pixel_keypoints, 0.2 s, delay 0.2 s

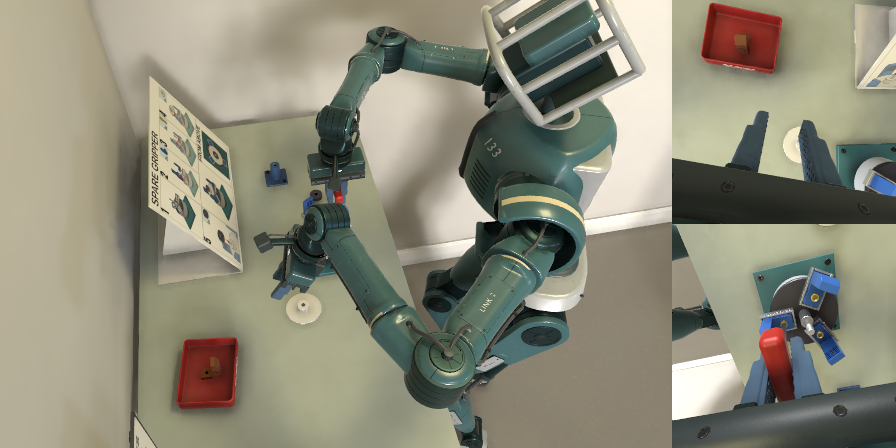R 0 -56 1296, 0 63 77, -98 16 -12, 15. L -107 114 1140, -45 56 70, 2 -77 63, 32. Base. Camera 2006, -1 -64 -77

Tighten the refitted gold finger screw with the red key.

R499402501502465496495458506 L468538500 B500500500
